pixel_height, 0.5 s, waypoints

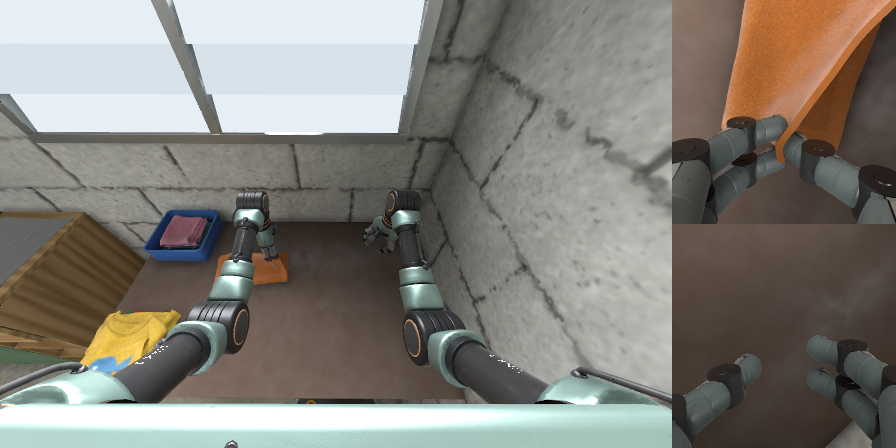R 138 651 446, -17 98 10, -69 -19 70, 29, tips 0 -24 146, 12 23 147, -12 23 147. L -224 676 422, 3 100 -9, -29 9 95, 0, tips 0 6 143, 12 -6 143, -12 -5 144. Base. Head 0 50. Camera 768, 0 77 64, 100 0 0

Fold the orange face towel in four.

R374244117500501500501t500500500i500500500m500501500 L276252073508502502500t500476484i500517492m500517491 B500500500 E500495
